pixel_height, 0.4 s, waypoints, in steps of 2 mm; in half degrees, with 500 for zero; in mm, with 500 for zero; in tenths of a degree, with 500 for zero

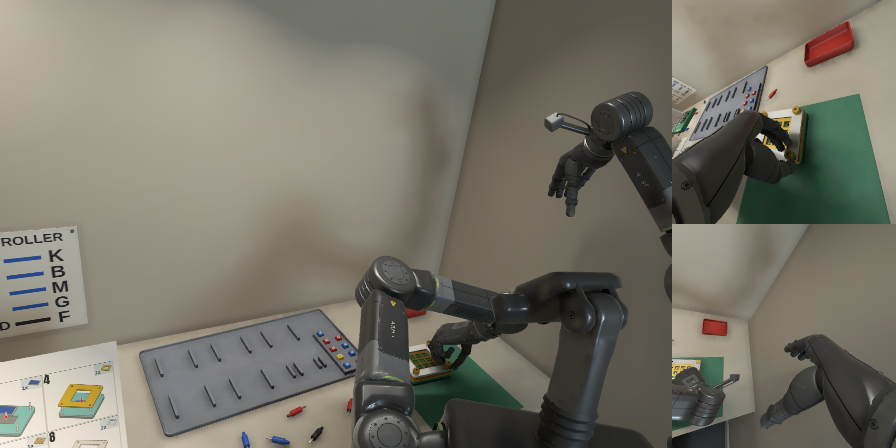R 500 305 945, 0 100 0, 14 0 99, 96, tips 15 -12 123, 21 106 124, 4 106 125, -13 107 122, -28 104 102. L 352 749 965, 0 100 0, 84 0 -55, 19, tips 15 -30 125, 24 -64 126, 6 -64 125, -10 -40 66, -21 -39 60. Base. Camera 1599, 4 39 92, 99 -10 0

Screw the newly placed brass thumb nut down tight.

R561200647500500500500 L448361424501500502481t501484496i499511497m500509498r500500498l501500498 B500500500
